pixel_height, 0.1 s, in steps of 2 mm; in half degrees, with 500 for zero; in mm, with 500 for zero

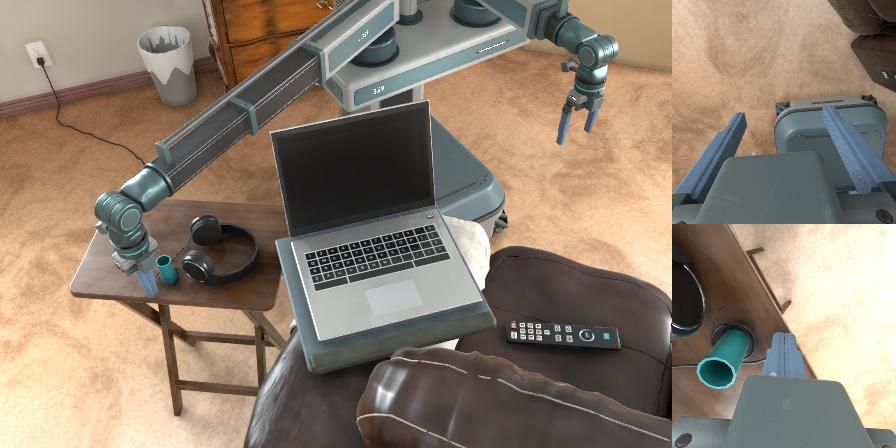R -444 1099 828, 0 100 0, -66 0 -76, 0. L 550 1098 1280, 0 100 0, -88 0 -48, 80. Camera 1734, -4 74 67, 100 5 0

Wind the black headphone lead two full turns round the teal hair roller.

R147287318499524500500 L574132318
